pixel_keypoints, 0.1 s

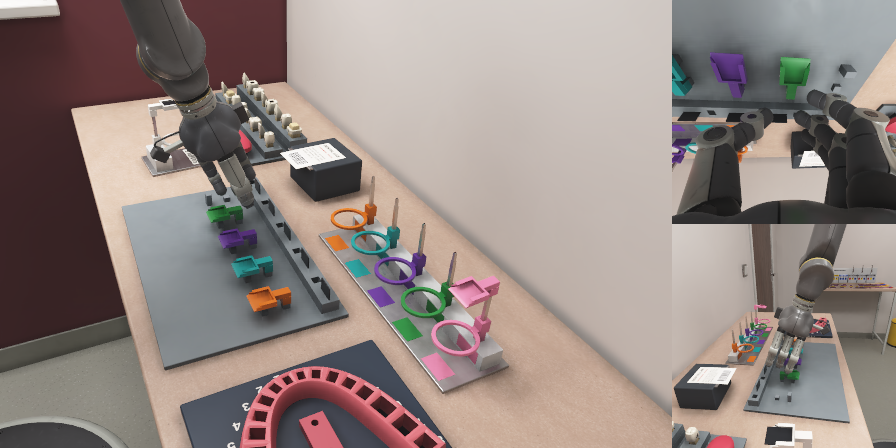R -172 -64 1004, 25 68 69, -44 -56 71, 29, tips 0 -27 176, 30 38 178, 0 25 178, -30 38 178. Base. Camera 1463, 4 -83 -56

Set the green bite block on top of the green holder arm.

R373370511403456512396438508t500500500i500500500m500500500r500500500 B500500500
